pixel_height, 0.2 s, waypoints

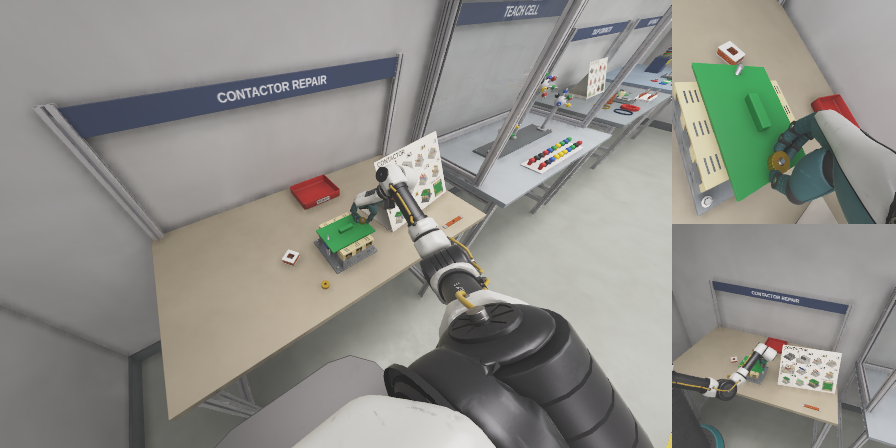R 101 594 596, 1 100 0, -95 1 32, 19, tips 16 31 124, 24 66 125, 6 65 124, -10 43 56, -22 42 51. Base. Head -32 46. Camera 708, 0 72 69, 100 0 0

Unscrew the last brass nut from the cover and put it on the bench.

R362218115499468501485t501520493i498488496m500491496r500500500l501499501 B500501500
